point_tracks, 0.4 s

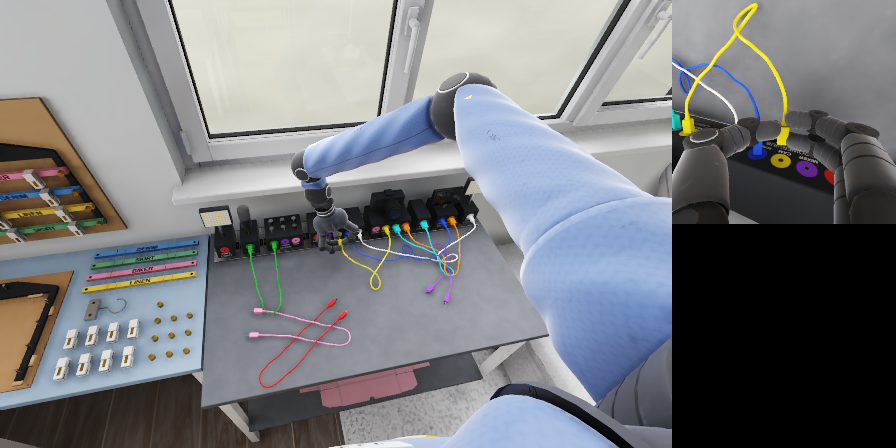R 18 75 1140, 27 64 72, -93 36 4, 4, tips 0 -15 158, 15 10 159, -15 13 160. Base. Head -16 49. Camera 961, 4 -66 -75
0: (330.6, 222.5, 1.054)
1: (343.6, 243.4, 1.140)
2: (337.1, 245.9, 1.141)
3: (0.000, -0.015, 0.158)
4: (0.015, 0.010, 0.159)
5: (-0.015, 0.013, 0.160)
base: (0.000, 0.000, 0.000)
head: (-0.284, 0.851)

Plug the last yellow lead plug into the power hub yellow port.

0: (330.3, 221.4, 1.060)
1: (342.7, 242.5, 1.146)
2: (337.4, 244.5, 1.147)
3: (0.000, 0.003, 0.146)
4: (0.015, -0.004, 0.151)
5: (-0.015, -0.003, 0.151)
